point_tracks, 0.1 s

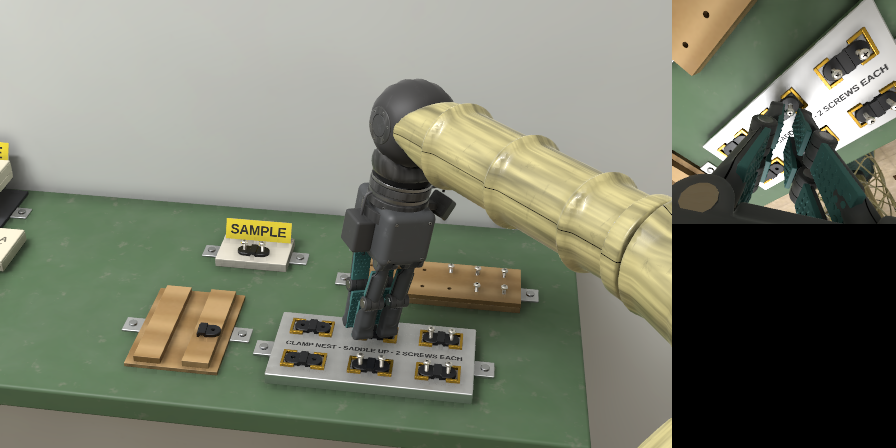R 39 101 1117, -16 87 47, 39 49 -78, 12. Camera 1533, 0 -84 -54
0: (391.7, 219.8, 1.061)
1: (364.8, 307.4, 1.130)
2: (377.0, 324.0, 1.105)

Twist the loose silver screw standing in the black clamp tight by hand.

0: (391.1, 218.4, 1.061)
1: (364.2, 312.2, 1.121)
2: (386.6, 324.6, 1.102)
